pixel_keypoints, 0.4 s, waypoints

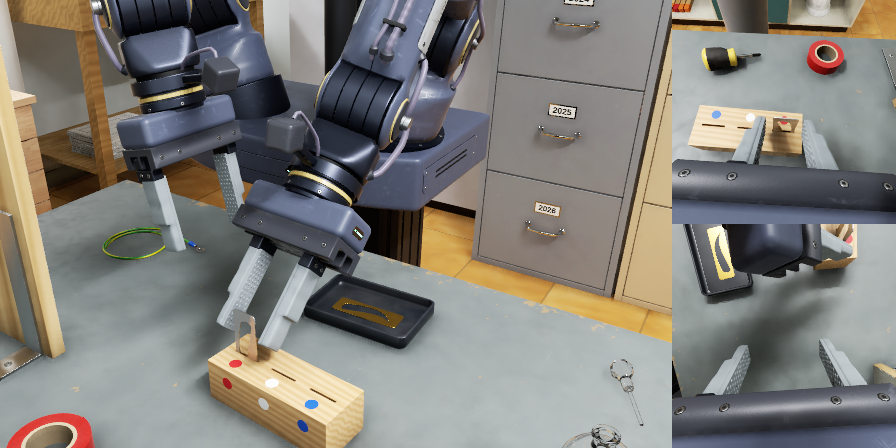R -132 0 686, 20 94 28, -61 34 -72, 75. L -72 87 578, -43 88 -20, -80 -26 54, 39. Camera 398, 0 -90 -44

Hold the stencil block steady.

R338325499403475499333523500 L478466497408643481424654517
